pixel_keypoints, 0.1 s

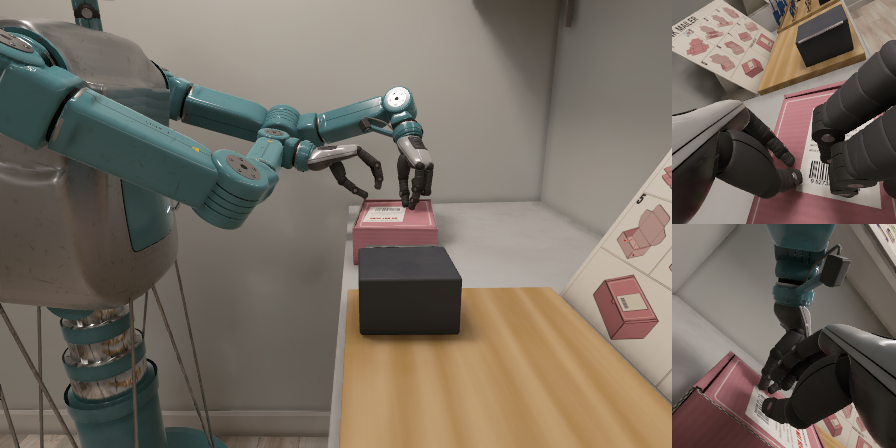R 71 -77 897, 64 76 13, 75 -58 -30, 20, tips 16 29 124, 24 64 125, 6 64 126. L 152 -45 877, -12 97 19, -45 -23 86, 0, tips 14 -36 124, 16 -58 126, 6 -44 74. Base. Camera 1118, -4 -96 -28

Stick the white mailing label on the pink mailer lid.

R505366487527446494541435499t500503499i500498500m500497499 L581377503567462507575465501t497503500i499495501m500500500 B500500500
